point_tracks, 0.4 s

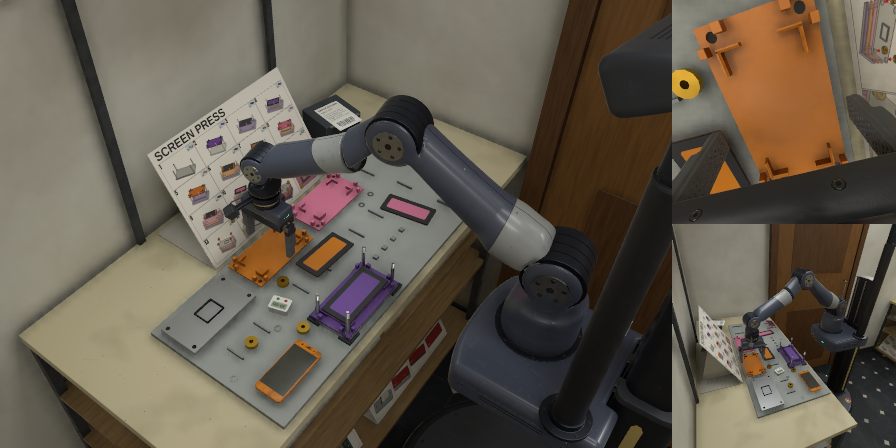R -148 36 1511, 1 71 71, -80 -42 42, 107. Base. Camera 1153, -1 -71 -71
0: (264.9, 199.9, 1.426)
1: (291.1, 251.3, 1.484)
2: (247.9, 226.9, 1.538)
base: (0.000, 0.000, 0.000)

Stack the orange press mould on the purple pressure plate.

0: (266.3, 211.1, 1.448)
1: (292.0, 261.3, 1.506)
2: (249.4, 236.9, 1.560)
